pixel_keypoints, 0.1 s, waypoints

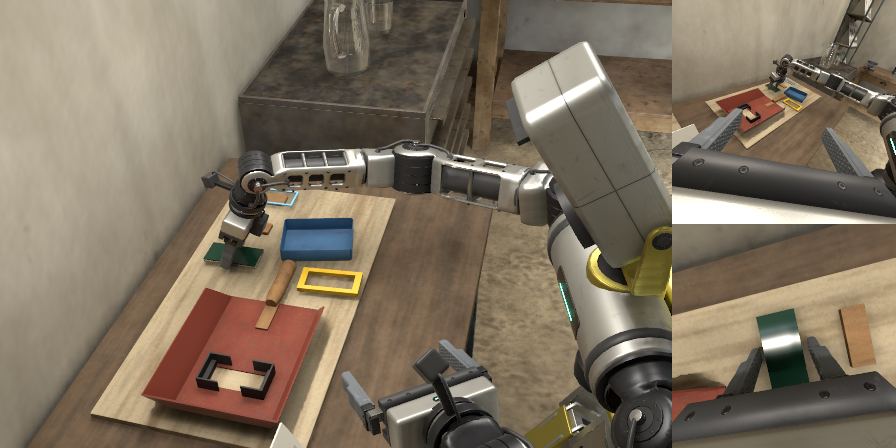R -202 52 1445, -28 69 67, 27 -61 74, 63. L 72 162 828, -34 -29 89, 93 -25 27, 110. Base. Camera 960, -6 -78 -62

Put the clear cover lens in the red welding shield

R417437508396523507412484507 L613798500 B500500500
